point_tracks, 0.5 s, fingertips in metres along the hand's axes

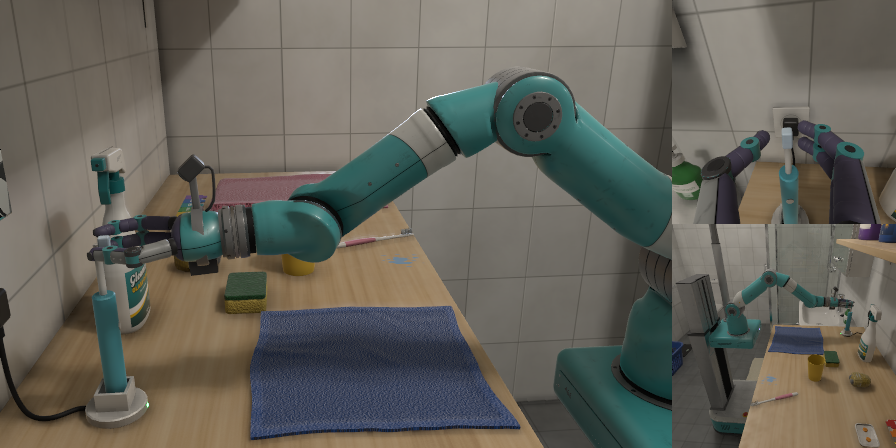R -250 24 650, -98 11 -16, -18 -32 93, 28, tips 0 -22 122, 10 21 123, -10 21 123. Camera 443, 0 -95 -32
0: (216.3, 233.0, 0.669)
1: (100.0, 253.6, 0.628)
2: (107.7, 238.1, 0.672)
3 thumb: (0.000, -0.022, 0.122)
4 index: (0.010, 0.021, 0.123)
5 middle: (-0.010, 0.021, 0.123)

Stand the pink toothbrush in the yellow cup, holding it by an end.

0: (275.6, 220.0, 0.693)
1: (168.5, 246.0, 0.661)
2: (173.2, 229.1, 0.705)
3 thumb: (0.000, -0.021, 0.122)
